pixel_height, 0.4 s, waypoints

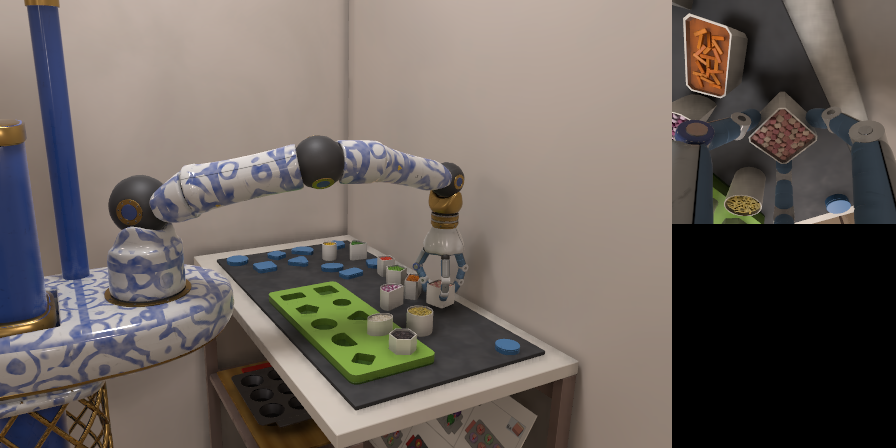R 238 488 1216, 1 100 0, 84 0 -55, 51, tips 0 -35 146, 29 16 146, -28 16 146. Base. Camera 542, 0 27 96, 100 0 0

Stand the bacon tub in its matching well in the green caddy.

R411263109501500501485t500514496i483491494m516490493 B500500500
